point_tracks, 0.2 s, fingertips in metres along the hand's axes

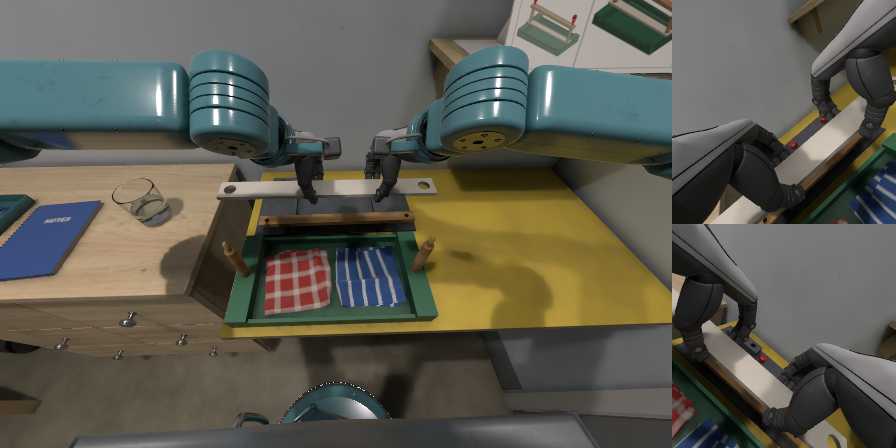R 74 -71 419, -17 62 77, -14 -78 60, 34, tips 16 21 124, 21 71 125, 5 70 126. L -40 -68 417, 17 61 77, -7 79 -61, 34, tips 15 -21 124, 21 -71 125, 5 -70 125. Base. Head -2 52. Camera 477, 0 -62 -79
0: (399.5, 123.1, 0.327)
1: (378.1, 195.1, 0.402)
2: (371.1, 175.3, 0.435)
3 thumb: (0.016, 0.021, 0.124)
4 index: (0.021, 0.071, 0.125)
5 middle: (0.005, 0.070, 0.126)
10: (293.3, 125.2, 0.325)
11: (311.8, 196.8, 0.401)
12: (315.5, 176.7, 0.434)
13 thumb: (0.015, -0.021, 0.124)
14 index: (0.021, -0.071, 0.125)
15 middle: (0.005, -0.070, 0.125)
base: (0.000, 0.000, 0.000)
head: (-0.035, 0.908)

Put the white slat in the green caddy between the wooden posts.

0: (402.3, 128.0, 0.305)
1: (378.2, 200.4, 0.384)
2: (372.5, 184.9, 0.408)
3 thumb: (0.017, 0.048, 0.116)
4 index: (0.021, 0.053, 0.120)
5 middle: (0.005, 0.059, 0.122)
10: (289.1, 130.1, 0.301)
11: (310.0, 202.2, 0.381)
12: (313.1, 186.4, 0.405)
13 thumb: (0.017, -0.047, 0.117)
14 index: (0.021, -0.054, 0.120)
15 middle: (0.004, -0.061, 0.122)
head: (-0.035, 0.906)
